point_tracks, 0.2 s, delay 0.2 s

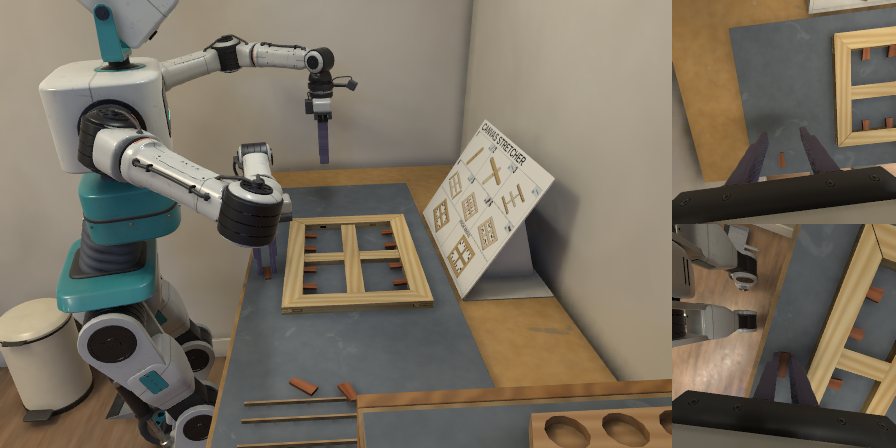R -157 97 1131, 3 89 45, 98 -12 17, 19. L -34 -195 1421, 3 89 45, 7 44 -89, 58. Base. Camera 613, -3 -89 -45
0: (260.6, 218.5, 1.077)
1: (257.0, 267.3, 1.128)
2: (274.2, 265.1, 1.134)
10: (321.0, 112.2, 1.368)
11: (323.5, 158.8, 1.386)
12: (322.2, 150.0, 1.456)
base: (0.000, 0.000, 0.000)

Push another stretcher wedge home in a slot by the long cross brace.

0: (260.3, 212.3, 1.070)
1: (257.7, 261.6, 1.121)
2: (273.1, 259.7, 1.127)
